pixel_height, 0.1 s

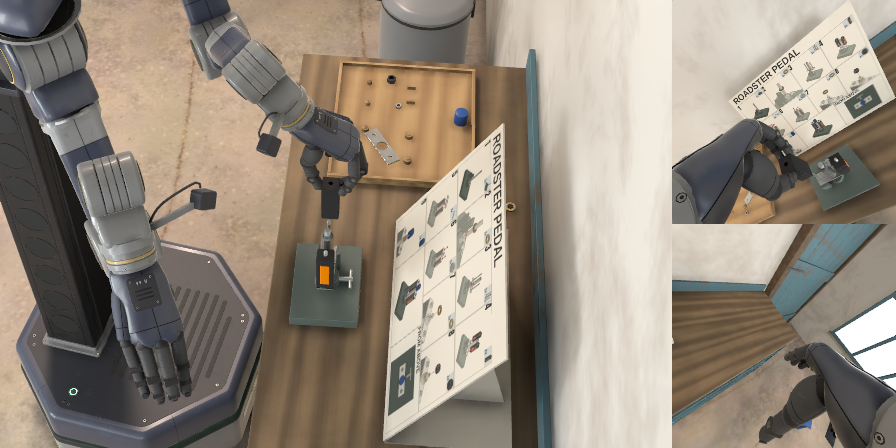R -197 1212 738, 0 100 0, 35 0 -94, 96, tips 15 -12 123, 21 106 124, 4 106 125, -13 107 122, -28 104 102. L 10 1292 1081, -1 100 -2, -100 -1 5, 21, tips 15 -27 124, 24 -62 125, 6 -63 125, -10 -42 56, -22 -41 51. Base. Camera 1524, 1 79 61, 100 -1 0

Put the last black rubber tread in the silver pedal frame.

R168350312 L331188222499501500486t502479494i498512496m500509496r500500501l501500501 B500500500
